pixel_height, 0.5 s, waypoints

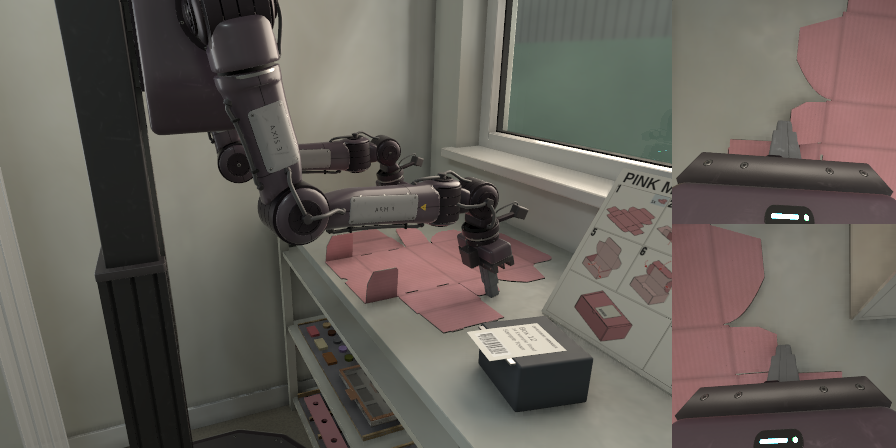R 302 463 911, 25 97 9, 37 -1 -93, 0. L 163 434 1259, 24 97 11, 38 1 -93, 0. Base. Camera 477, -1 32 95, 100 3 0

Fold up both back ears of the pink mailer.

R490289012501498500500 L414222064499499500500 B500500500
